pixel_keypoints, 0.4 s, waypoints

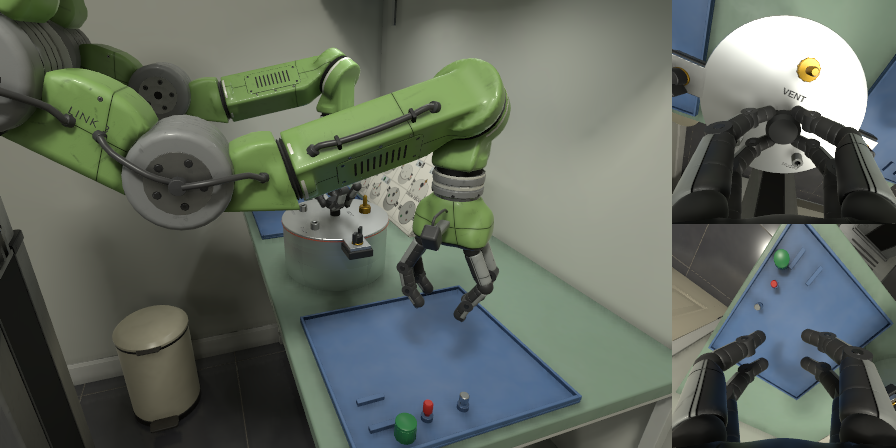R 144 99 554, 0 91 41, -86 -21 47, 39, tips 18 -28 147, 18 27 147, -18 28 146, -18 -28 146. L -1 -47 869, 0 91 41, 65 31 -69, 16, tips 19 15 146, 18 -17 145, -18 -17 145, -18 15 146. Base. Camera 465, -1 -91 -41

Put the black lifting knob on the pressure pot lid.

R616486500630617498583597502t500500500i500500500m500500500r500500500 L498381502497468505499463498t499480491i503529485m503528486r503471485 B500500500
